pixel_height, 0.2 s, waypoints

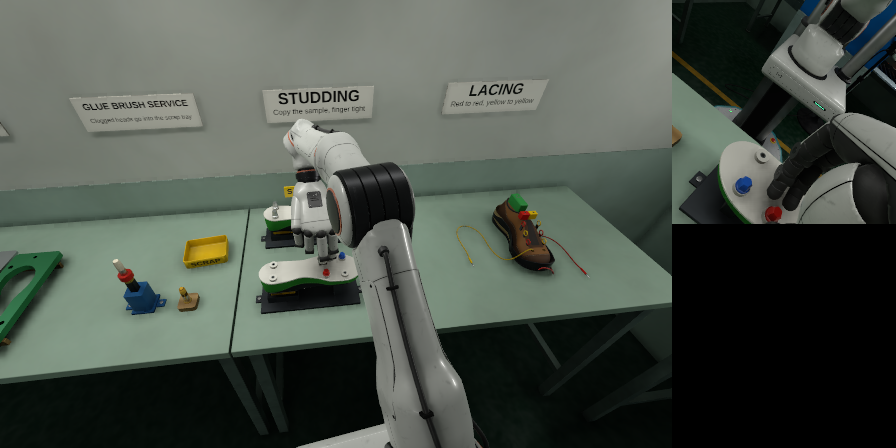R -32 614 580, -1 100 1, 20 1 -98, 23, tips 22 44 177, 34 88 178, 9 88 178, -14 57 94, -30 55 85. Base. Camera 761, 0 67 75, 100 0 0

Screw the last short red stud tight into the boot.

R323249147500401499501t500500500i500500500m499501500r500500500l501500500 B501501500
